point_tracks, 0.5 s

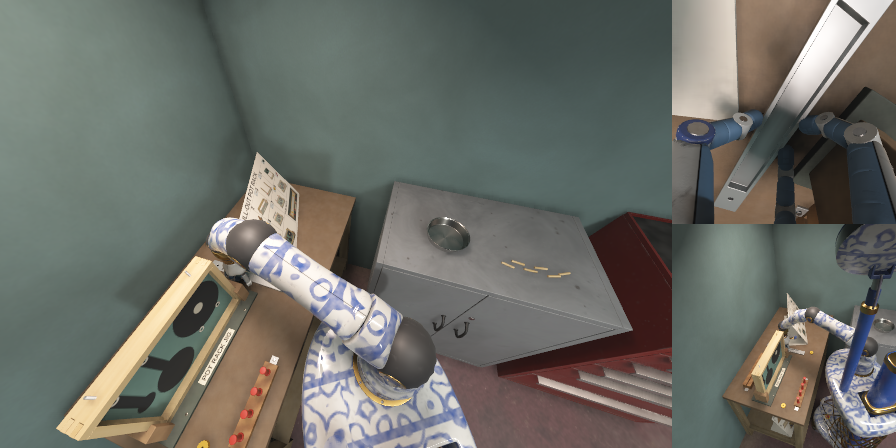R -358 209 886, 0 63 78, -32 74 -59, 38, tips 0 -32 145, 20 14 143, -20 14 143. Base. Camera 835, 0 -63 -78
0: (233.8, 260.8, 0.792)
1: (248.4, 269.4, 0.903)
2: (240.2, 282.4, 0.868)
3: (0.000, -0.032, 0.145)
4: (0.020, 0.014, 0.143)
5: (-0.020, 0.014, 0.143)
base: (0.000, 0.000, 0.000)

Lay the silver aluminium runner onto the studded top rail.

0: (230.5, 256.0, 0.767)
1: (244.5, 267.8, 0.871)
2: (239.1, 276.2, 0.849)
3: (0.000, -0.017, 0.141)
4: (0.009, 0.005, 0.140)
5: (-0.010, 0.006, 0.140)
